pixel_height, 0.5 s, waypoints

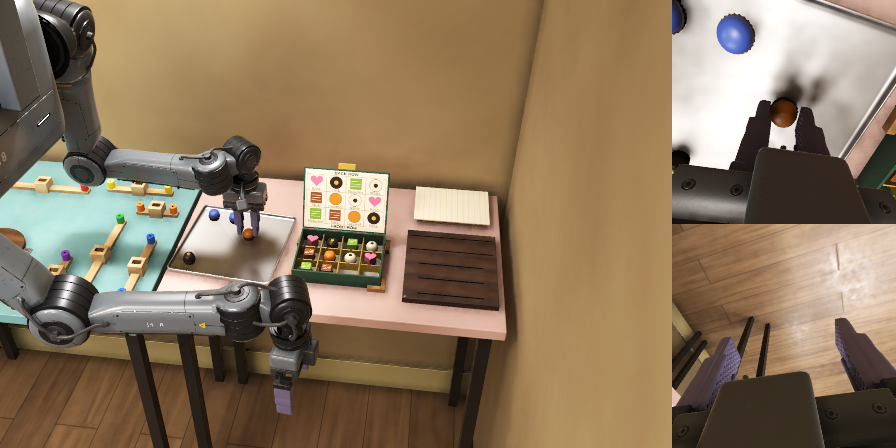R -76 1050 859, 0 100 0, -23 0 -97, 94. L -208 1095 1368, 0 100 0, 99 0 -13, 27. Base. Camera 1131, 0 62 78, 100 0 0

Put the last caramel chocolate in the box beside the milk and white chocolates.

R292383081 L269222076500500500498 B500500500
